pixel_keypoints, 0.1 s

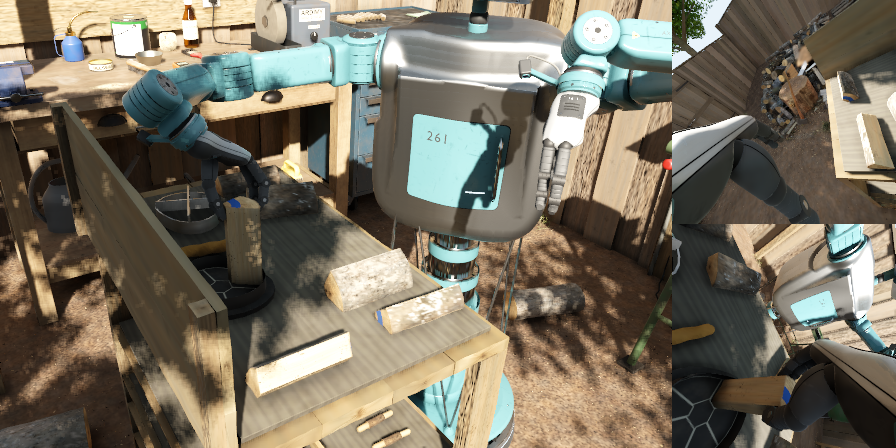R -164 -26 1001, 20 97 13, 82 -24 52, 43, tips 15 16 124, 21 73 125, 4 76 126. L 316 -55 886, -2 88 48, 36 -44 82, 96, tips 15 12 123, 21 -106 124, 4 -106 125. Base. Camera 620, 2 -88 -48

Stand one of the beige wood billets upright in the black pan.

R387374503389483506415474498t500522496i499491498m500487497 L726327500 B500500500
